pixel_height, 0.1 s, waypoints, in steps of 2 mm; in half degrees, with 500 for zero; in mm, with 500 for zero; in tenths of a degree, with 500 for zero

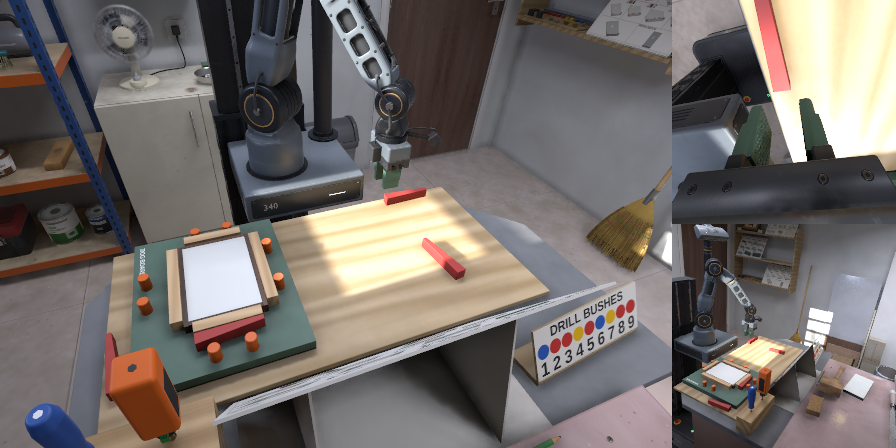R 124 484 764, 0 100 -1, 33 0 -95, 32. Base. Camera 1420, 1 63 78, 100 -1 0

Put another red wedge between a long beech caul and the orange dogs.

R386180464501500499500 B500500500
